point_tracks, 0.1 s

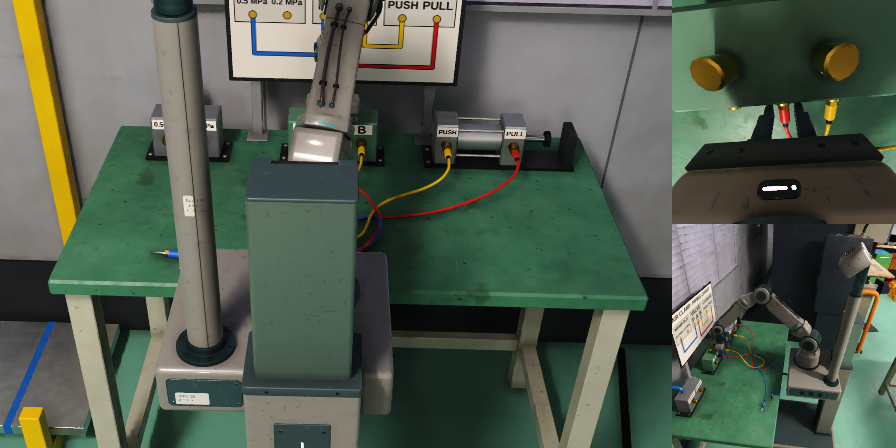R -9 -168 1860, -2 83 55, 100 3 0, 29. Base. Camera 1008, 2 -81 -58
0: (331.9, 96.7, 1.794)
1: (319.9, 146.4, 1.860)
2: (342.0, 147.0, 1.860)
base: (0.000, 0.000, 0.000)

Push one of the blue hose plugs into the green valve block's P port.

0: (331.2, 89.0, 1.779)
1: (319.1, 139.5, 1.845)
2: (341.4, 139.9, 1.845)
